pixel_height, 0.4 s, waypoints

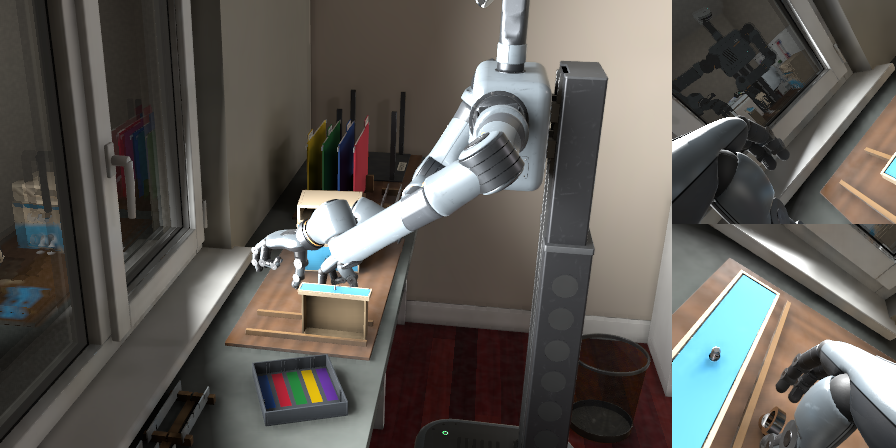R 19 902 1767, 23 97 -11, -89 26 38, 45, tips 17 16 124, 26 78 124, 6 78 125, -13 40 67. L -118 755 1596, -22 97 14, 83 26 -49, 71, tips 17 -3 124, 28 -90 125, 6 -91 125, -13 -40 66. Base. Camera 967, 0 37 93, 100 -1 0

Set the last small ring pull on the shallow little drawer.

R343303050500500500501t500500500i500500500m500500500r500500500 L278272212500500500501t500500500i500500500m500499500r500500499 B500500500
